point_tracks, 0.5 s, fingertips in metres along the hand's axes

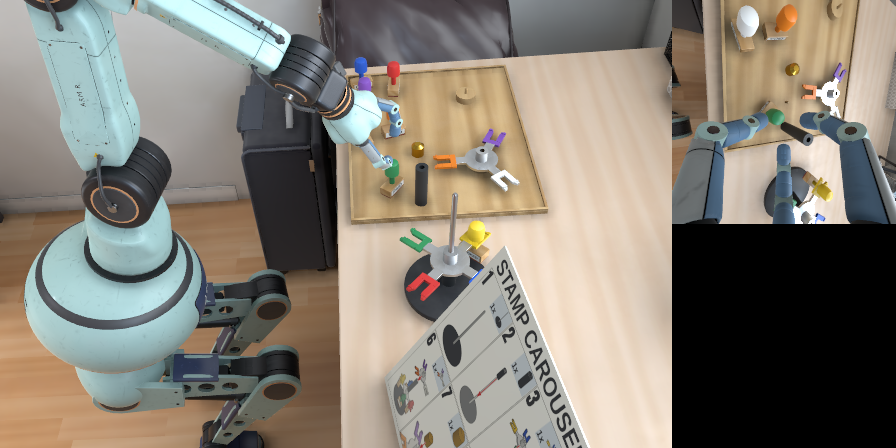R 77 -133 1163, 49 32 81, 84 8 -54, 42, tips 0 -29 146, 25 15 147, -25 14 147. Base. Camera 1644, -7 -67 -74
0: (346.5, 111.3, 1.066)
1: (364.8, 143.3, 1.180)
2: (397.1, 144.0, 1.146)
3 thumb: (0.000, -0.029, 0.146)
4 index: (0.025, 0.015, 0.147)
5 middle: (-0.025, 0.014, 0.147)
base: (0.000, 0.000, 0.000)

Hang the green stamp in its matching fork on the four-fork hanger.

0: (347.5, 117.4, 1.079)
1: (372.0, 144.7, 1.191)
2: (401.6, 149.3, 1.152)
3 thumb: (0.000, -0.030, 0.147)
